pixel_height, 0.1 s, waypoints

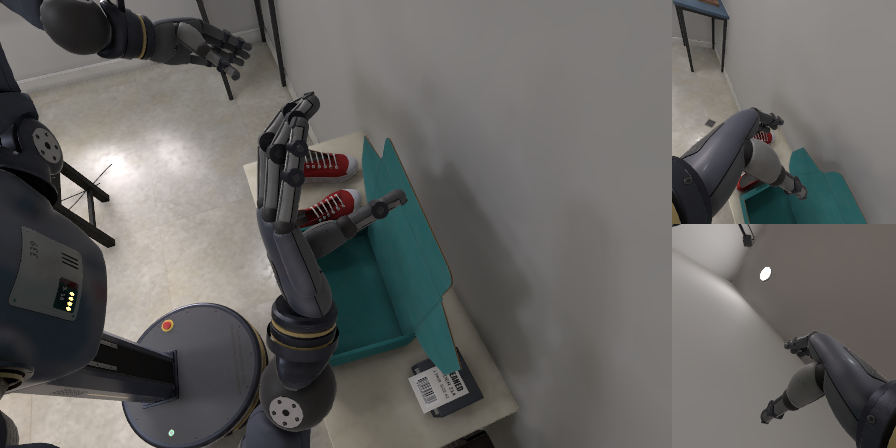R 14 243 200, 65 -37 66, -70 -62 35, 96, tips 15 -12 123, 21 106 124, 4 106 125, -13 107 122, -28 104 102. L -165 385 530, 87 48 -12, 3 -29 -96, 96, tips 15 12 123, 21 -106 124, 4 -106 125, -13 -107 122, -28 -104 102. Base. Camera 950, 0 88 48, 100 0 0

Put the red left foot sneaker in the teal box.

R447211674519506552500t500500500i500500500m500500500r500500500 L237059566 B500500500
